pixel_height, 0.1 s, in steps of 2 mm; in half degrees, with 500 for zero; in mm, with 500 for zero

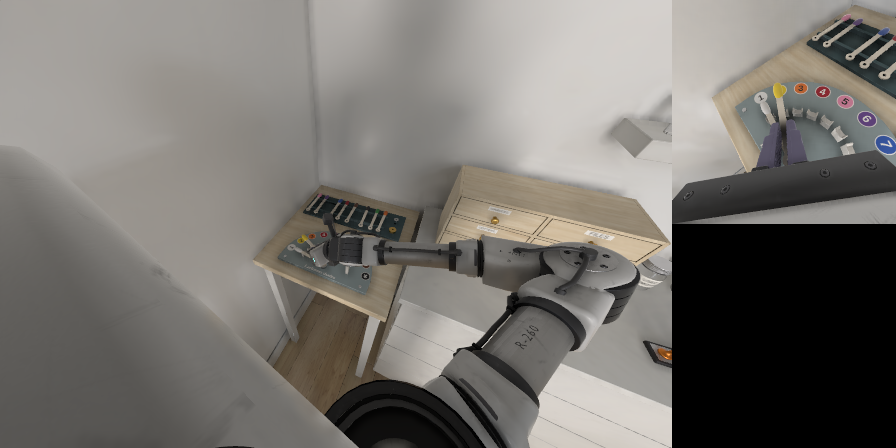R -61 551 456, -44 68 58, 79 0 61, 9. Camera 1418, 0 70 72, 100 0 0

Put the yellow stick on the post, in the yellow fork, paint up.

R316249430500500500491
